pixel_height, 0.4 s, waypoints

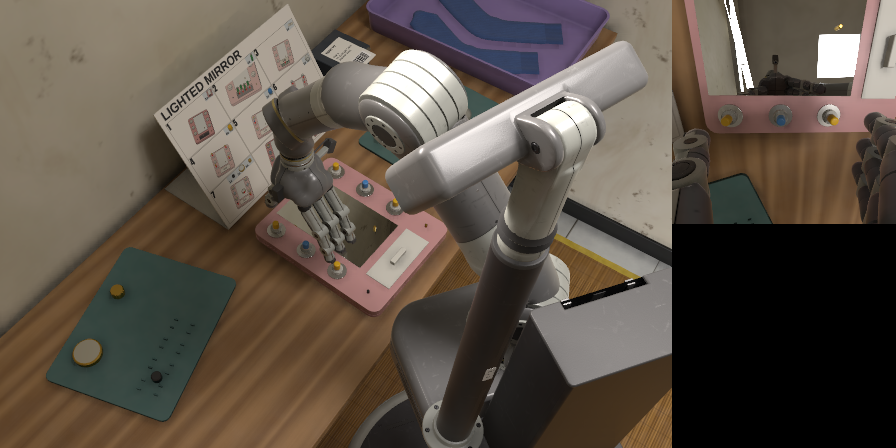R -67 1142 825, 3 100 -5, 76 -6 -65, 152, tips 0 -92 177, 30 91 178, 0 90 179, -30 91 178. Base. Camera 1270, 0 81 58, 100 0 0

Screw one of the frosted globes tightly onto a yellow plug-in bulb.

R312209127500474500480t500513499i500483500m500485499r500485500 B500500500
